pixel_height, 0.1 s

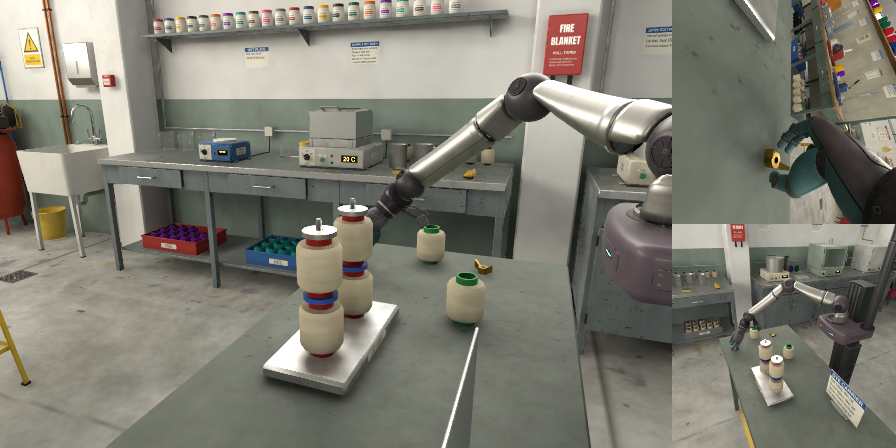R 50 427 1183, -27 90 35, -80 0 -60, 36, tips 15 22 124, 24 73 125, 6 73 126, -10 40 66, -22 39 60. Base. Camera 456, 0 28 96, 100 1 0

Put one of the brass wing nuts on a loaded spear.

R356259019500500500499t500500500i500500500m500500500r500500499l500500500
